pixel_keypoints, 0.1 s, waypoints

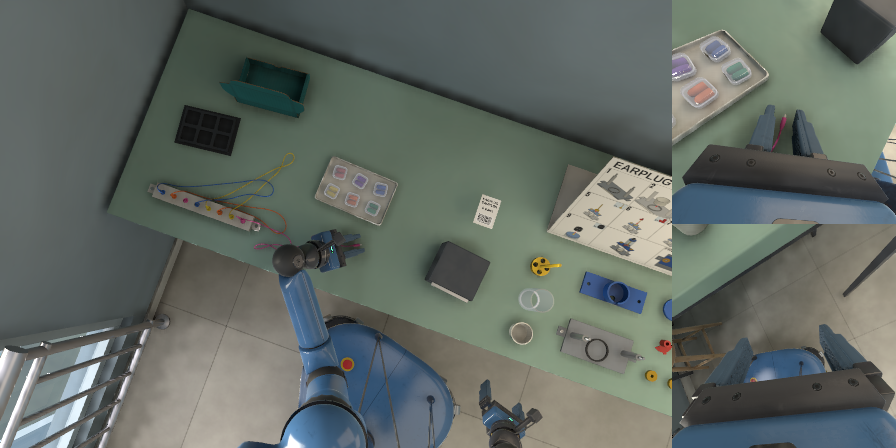R 432 454 1441, 22 -35 91, 80 59 4, 94. L 52 53 1423, 72 -14 68, 27 96 -10, 27. Base. Camera 2245, 0 -10 -99

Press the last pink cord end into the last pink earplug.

R666804500646738500680776500 L485541505521542505516516505 B500500500
